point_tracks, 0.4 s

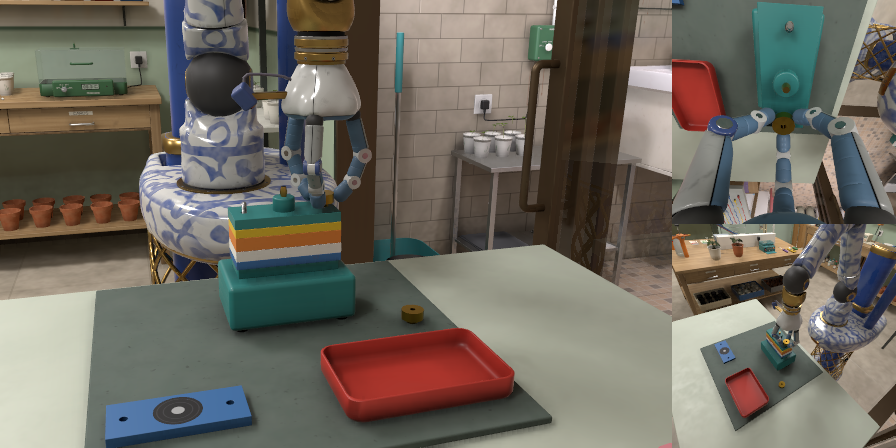R -17 -39 807, 0 95 30, 17 -30 94, 25, tips 0 -21 147, 16 11 147, -19 10 146. Base. Camera 365, 1 -95 -30
0: (320.4, 87.5, 0.770)
1: (317.1, 195.3, 0.786)
2: (324.4, 185.5, 0.828)
3: (0.000, -0.021, 0.147)
4: (0.016, 0.011, 0.147)
5: (-0.019, 0.010, 0.146)
base: (0.000, 0.000, 0.000)

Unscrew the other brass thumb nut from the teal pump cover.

0: (320.1, 87.8, 0.771)
1: (300.8, 192.8, 0.797)
2: (340.4, 188.1, 0.818)
3: (0.000, -0.024, 0.147)
4: (0.020, 0.013, 0.147)
5: (-0.021, 0.011, 0.146)
